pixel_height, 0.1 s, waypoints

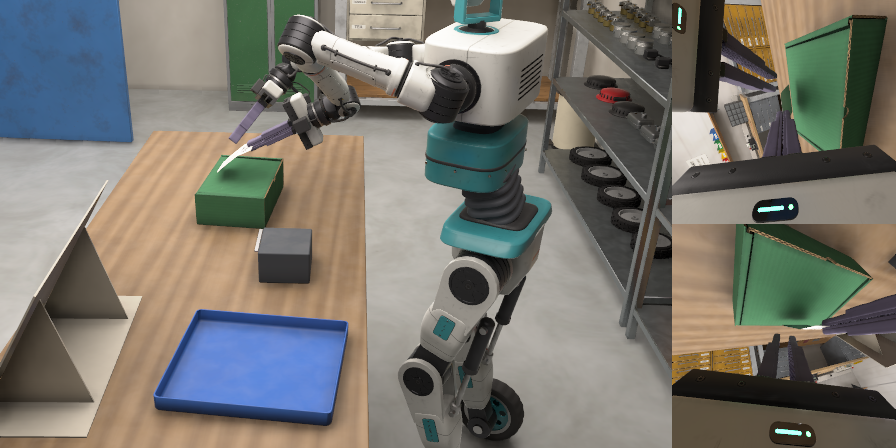R -249 706 1887, -60 70 -39, 17 -37 -91, 16. L -196 699 1822, -89 46 1, 46 89 -5, 0. Base. Camera 868, 1 45 89, 100 -2 0

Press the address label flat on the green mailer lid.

R234137162500502500500 L252144169501500499499 B500500500
